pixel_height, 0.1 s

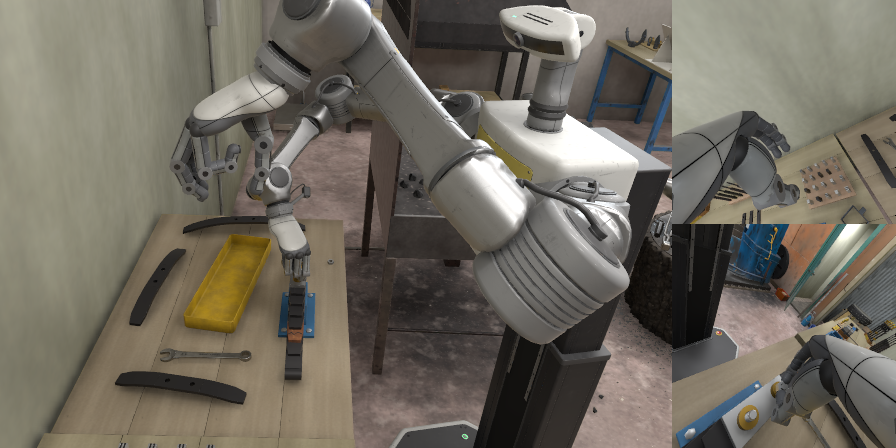R -56 790 1061, 0 100 0, 45 0 -89, 2, tips 18 38 122, 19 65 123, 7 47 75, -11 44 67. L -117 315 606, 0 100 0, 98 0 19, 49, tips 13 -18 134, 25 -83 135, 6 -83 135, -11 -44 71. Base. Camera 939, 3 52 86, 100 -5 0

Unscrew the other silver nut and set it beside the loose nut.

R296275149500439500498t501511496i502489495m500500498r500501497 L228183623t500500500i500500500m500500500r500500501 B500500500
